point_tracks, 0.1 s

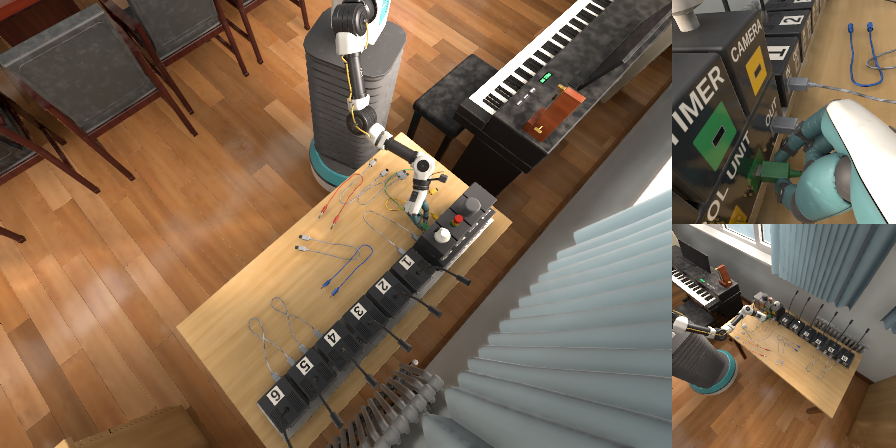R 338 0 1224, 46 74 49, -75 62 -23, 2, tips 7 38 122, 17 65 126, 7 45 63, -10 43 56, -22 42 51. Base. Camera 1199, 0 -35 -94
0: (412.8, 198.6, 1.165)
1: (425.4, 221.4, 1.226)
2: (421.5, 224.8, 1.222)
3: (0.007, 0.038, 0.122)
4: (0.017, 0.065, 0.126)
5: (0.007, 0.045, 0.063)
6: (-0.010, 0.043, 0.056)
7: (-0.022, 0.042, 0.051)
base: (0.000, 0.000, 0.000)

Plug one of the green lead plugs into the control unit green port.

0: (412.7, 198.7, 1.166)
1: (425.4, 221.4, 1.227)
2: (421.4, 225.0, 1.222)
4: (0.017, 0.064, 0.126)
6: (-0.010, 0.042, 0.056)
7: (-0.021, 0.042, 0.051)
